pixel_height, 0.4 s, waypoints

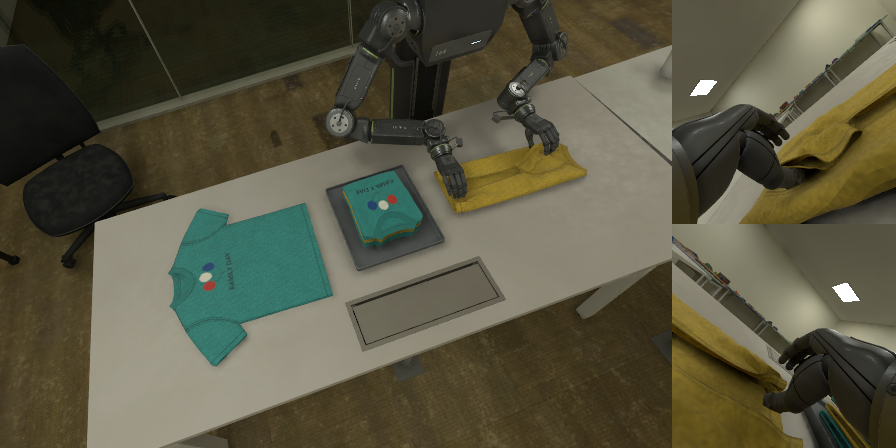R 276 960 721, 15 77 -62, 19 -64 -74, 42, tips 13 12 105, 18 66 105, 3 66 105, -10 66 102, -23 68 92. L 553 955 860, 27 79 -56, -34 62 71, 41, tips 13 -12 104, 18 -66 105, 3 -66 105, -10 -66 102, -23 -68 91. Base. Camera 997, -8 83 55, 100 10 0

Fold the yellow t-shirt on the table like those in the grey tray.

R454177069524501505499t500501500i500501500m500500500r500500500l500500500 L539138079525521508499t500500500i500500500m500500500r500500500l500500500
